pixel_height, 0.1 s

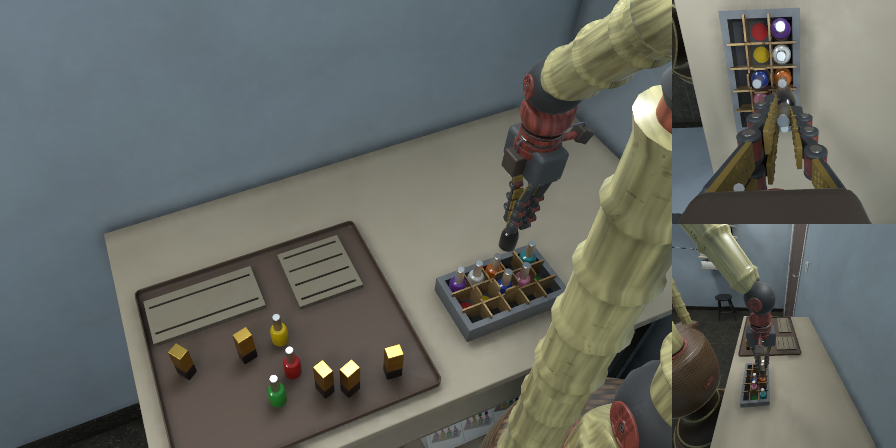R 281 822 709, -2 100 0, -38 0 92, 12. Base. Camera 1011, -3 76 65, 100 3 0

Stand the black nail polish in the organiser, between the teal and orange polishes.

R522224159500500499495 B500500500
